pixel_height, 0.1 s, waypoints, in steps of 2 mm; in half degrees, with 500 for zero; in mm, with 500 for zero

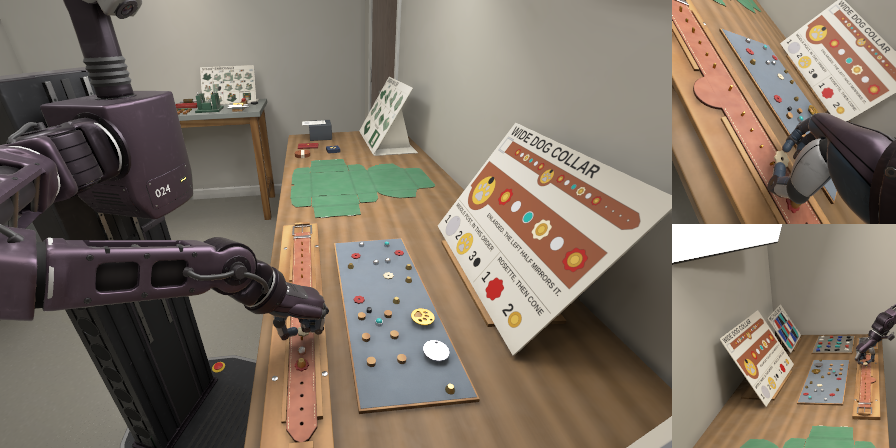R -67 424 414, 0 100 0, 89 0 45, 9, tips 15 24 90, 15 54 92, 6 37 58, -8 34 51, -18 34 46. Camera 1339, -2 48 88, 100 4 0

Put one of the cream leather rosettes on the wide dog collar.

R301333456501502500497t500501499i500497499m500500500r500500500l500500500
